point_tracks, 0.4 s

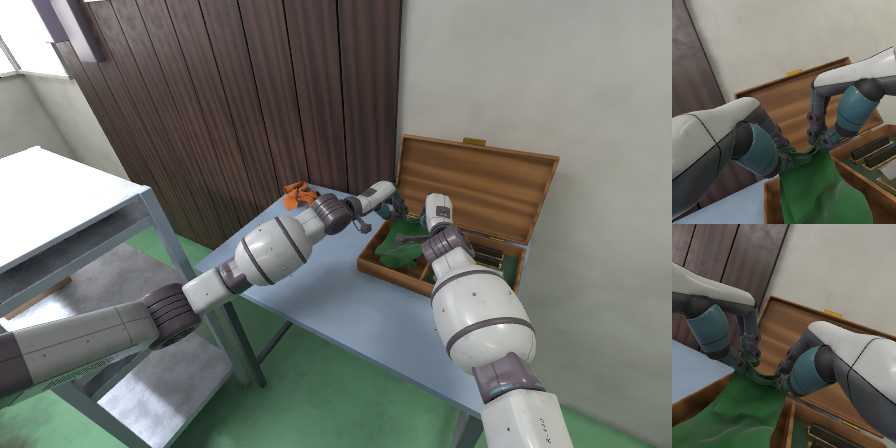R 261 -15 908, 5 20 98, 28 -94 18, 0, tips 21 50 154, 31 65 156, 5 62 154. L 194 -39 941, 65 38 66, -44 89 -8, 0, tips 21 -45 154, 31 -62 155, 4 -56 153. Base. Camera 1554, -8 -79 -61
0: (436.1, 207.4, 0.791)
1: (424.3, 220.9, 0.907)
2: (425.9, 214.4, 0.910)
3: (0.021, 0.050, 0.154)
4: (0.031, 0.065, 0.156)
5: (0.005, 0.062, 0.154)
10: (377.4, 192.2, 0.862)
11: (398.3, 213.0, 0.940)
12: (401.1, 207.1, 0.942)
13: (0.021, -0.045, 0.154)
14: (0.031, -0.062, 0.155)
15: (0.004, -0.056, 0.153)
base: (0.000, 0.000, 0.000)

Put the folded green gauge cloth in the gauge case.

0: (432.4, 215.0, 0.785)
1: (421.0, 228.0, 0.900)
2: (422.6, 221.3, 0.904)
3: (0.026, 0.088, 0.137)
4: (0.028, 0.037, 0.143)
5: (0.007, 0.053, 0.148)
10: (373.6, 199.0, 0.854)
11: (394.7, 219.9, 0.932)
12: (397.6, 214.0, 0.934)
13: (0.025, -0.083, 0.137)
14: (0.028, -0.037, 0.143)
15: (0.007, -0.048, 0.148)
